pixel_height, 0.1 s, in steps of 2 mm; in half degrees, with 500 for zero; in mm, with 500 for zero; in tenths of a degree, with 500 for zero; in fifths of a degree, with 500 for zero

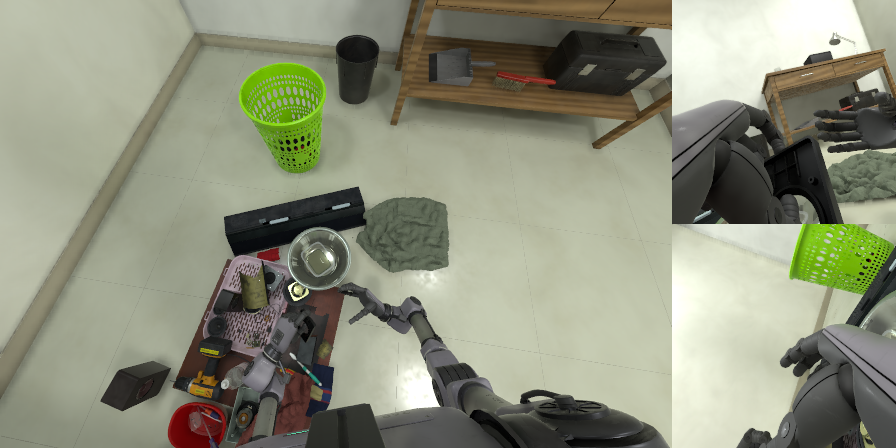R 39 825 23, -91 -33 -26, -28 4 96, 94, tips 15 -8 124, 25 101 125, 5 101 125, -16 101 122, -39 99 105. L -100 870 -19, 59 64 49, -17 69 -70, 23, tips 14 -21 109, 23 -72 109, 5 -45 62, -12 -43 55, -28 -39 51. Base. Head -9 69. Camera 1104, 0 93 36, 100 0 0

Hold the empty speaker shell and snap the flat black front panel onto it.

R347303140500500500501t500500500i500500500m500500500r500500500l500500500 L316310134515518487485t502491497i499509497m500500500r500500500l500500500 B500500500 E500500
